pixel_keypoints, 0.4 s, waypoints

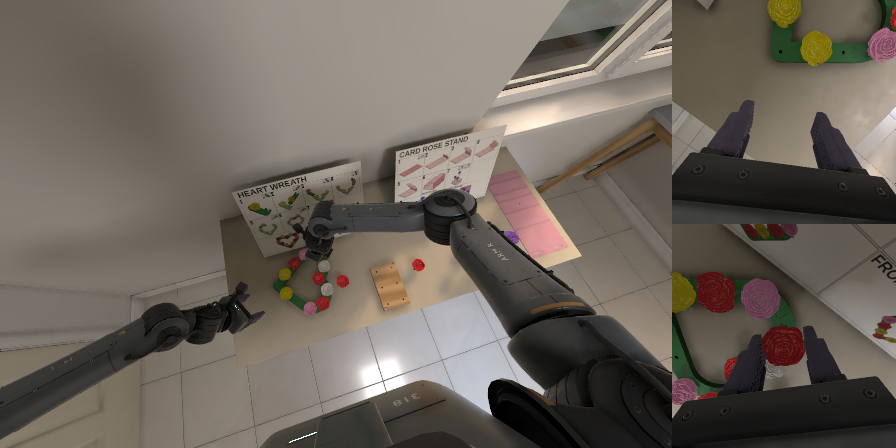R -68 107 840, -11 31 94, 46 -82 32, 44. L -270 266 737, 20 15 97, 72 64 -25, 66. Base. Camera 892, 0 -36 -93

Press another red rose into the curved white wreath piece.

R482534529477553528484535523 L391635500 B500500500
